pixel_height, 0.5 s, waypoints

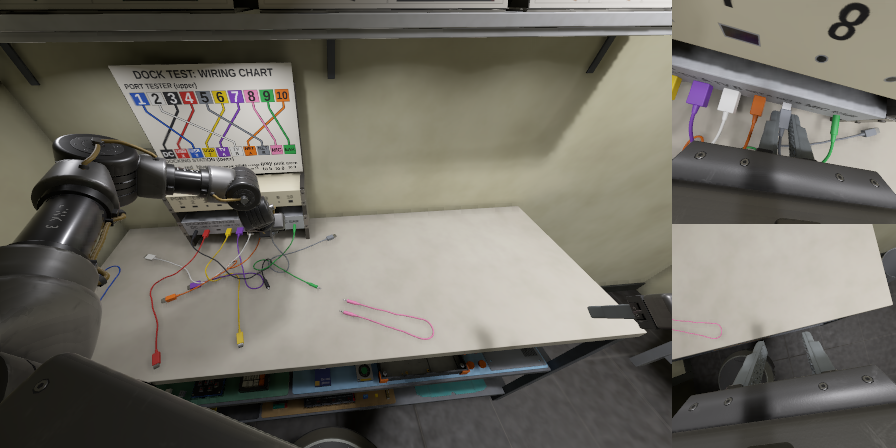R 504 412 207, -2 90 43, 100 -1 6, 50. L -216 567 573, -6 83 55, 99 0 11, 14. Base. Camera 656, 0 68 73, 100 0 0

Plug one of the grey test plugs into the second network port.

R613310244 L272226089502500500486 B500500500
